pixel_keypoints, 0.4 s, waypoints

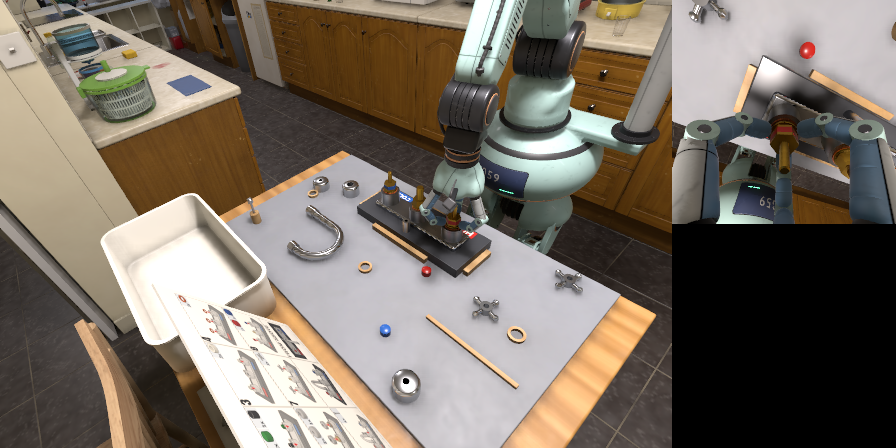R 242 -4 750, 12 74 66, -58 -49 65, 31, tips 0 -24 132, 21 12 133, -21 12 133. Base. Camera 1472, -12 -74 -66

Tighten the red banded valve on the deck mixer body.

R622424501628495520603497482t500500500i500500500m500500500 B500500500
